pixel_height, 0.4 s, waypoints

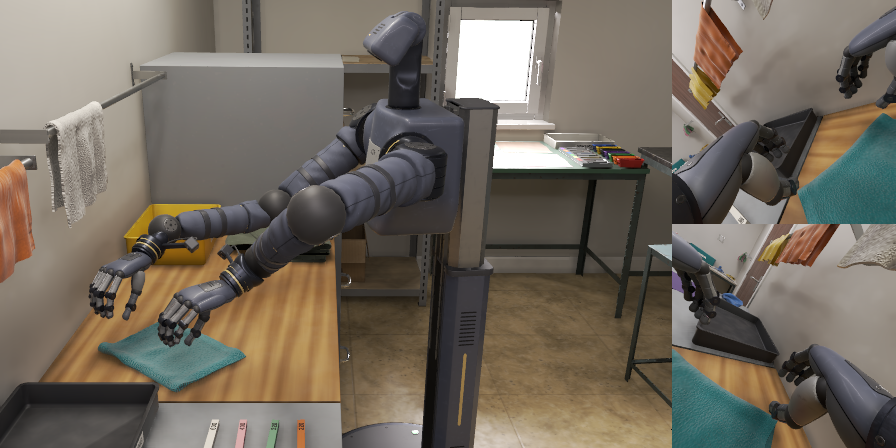R -448 631 1232, -16 87 -46, -43 -48 -76, 37, tips 15 21 124, 21 73 125, 4 73 125, -13 74 122, -28 75 110. L -300 631 1129, -40 89 -23, 69 45 57, 38, tips 15 -20 124, 21 -73 125, 4 -73 125, -12 -74 121, -28 -75 109. Base. Camera 731, 0 33 94, 100 -1 0

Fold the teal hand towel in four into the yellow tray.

R117319082t500500500i500499500m500500500r500500500l500500500 L177345082500500500501t500500500i500500500m500500500l500500500 B500500500
